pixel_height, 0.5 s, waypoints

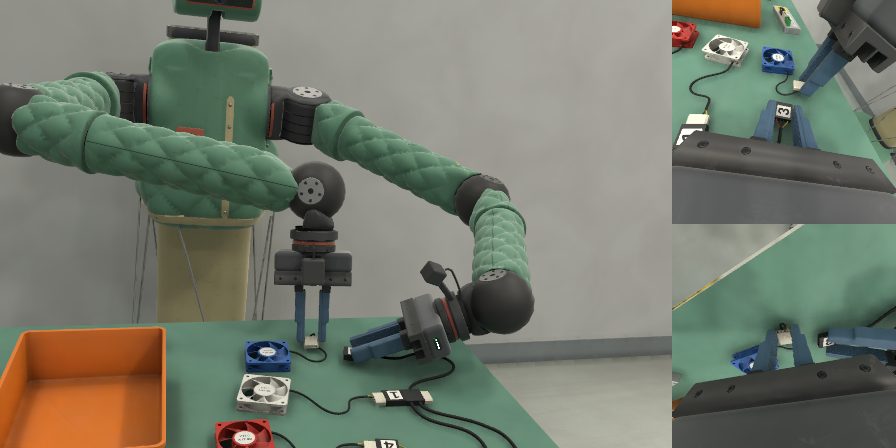R 6 423 813, 7 97 -25, 100 -6 3, 20. L 76 422 779, -90 44 0, 0 0 100, 23. Camera 442, 3 30 95, 99 -10 0

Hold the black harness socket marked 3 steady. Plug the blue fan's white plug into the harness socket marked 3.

R303323031497460505480 L351339032501521499477
